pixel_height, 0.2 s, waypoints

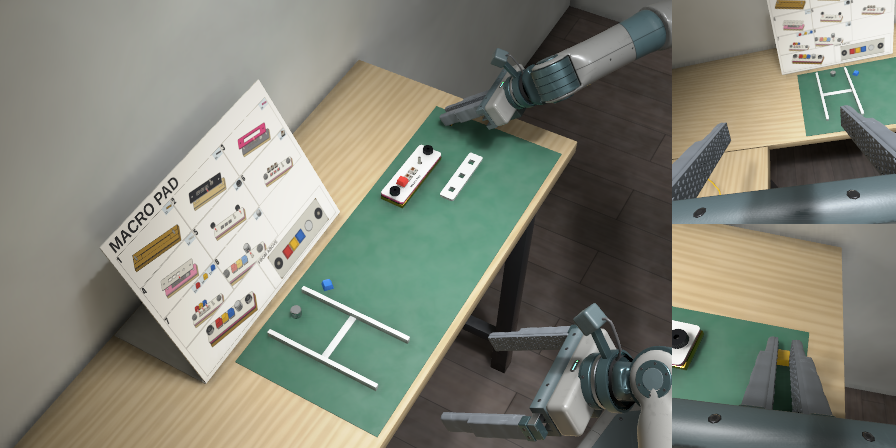R 167 1402 1452, -66 66 36, 48 1 88, 14. L 131 1102 667, -72 58 37, 50 7 86, 128. Base. Camera 1423, -3 76 64, 100 4 0

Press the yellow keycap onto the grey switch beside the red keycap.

R449109035500500500486 L477380320500500500500 B500500500
